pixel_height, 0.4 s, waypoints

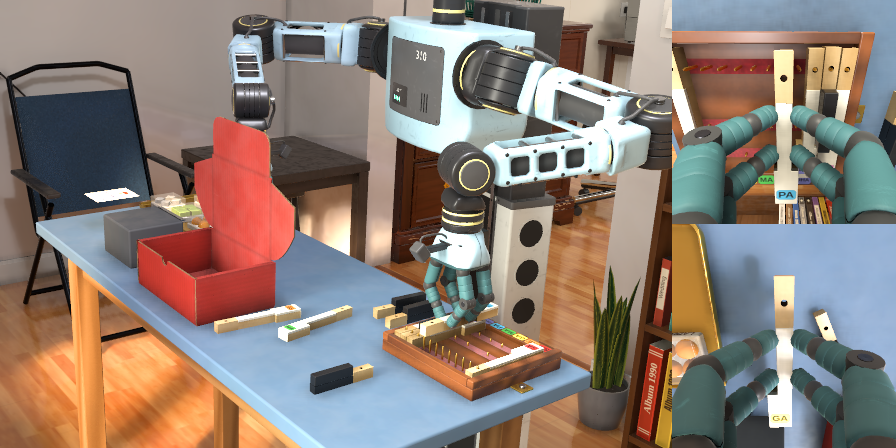R -152 525 1698, 0 100 0, 62 0 -79, 7, tips 19 -11 130, 19 12 131, -19 12 131, -19 -11 131. L 193 527 1224, 1 100 1, -59 0 81, 7, tips 19 11 130, 19 -12 130, -19 -11 130, -19 12 130. Base. Camera 595, 1 31 95, 100 -3 0

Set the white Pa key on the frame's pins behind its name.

R250210071500501499493t500512495i500482491m500482492r500517492 L455323052502503497493t500491496i500515493m500516493r500484493 B500500500
